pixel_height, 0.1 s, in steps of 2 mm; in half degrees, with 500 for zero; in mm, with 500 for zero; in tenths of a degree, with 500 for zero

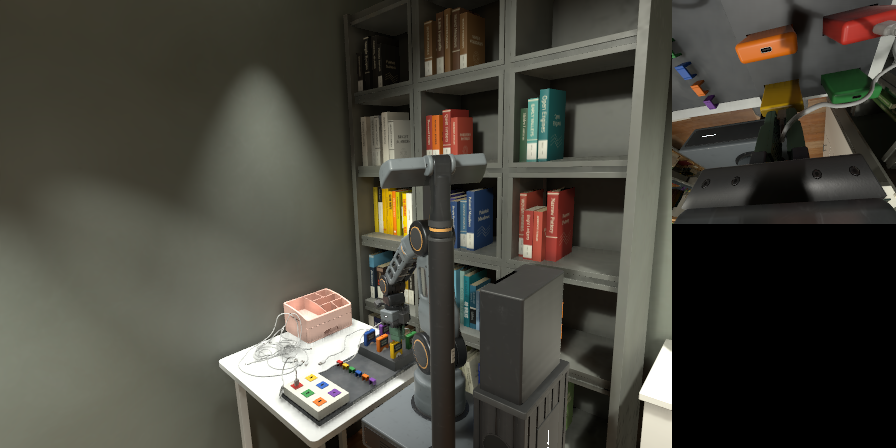R 175 635 1232, 6 100 -7, 75 1 66, 10. Base. Camera 762, -1 18 98, 100 6 0

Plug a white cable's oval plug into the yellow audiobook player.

R397336062500500500491 B500500500
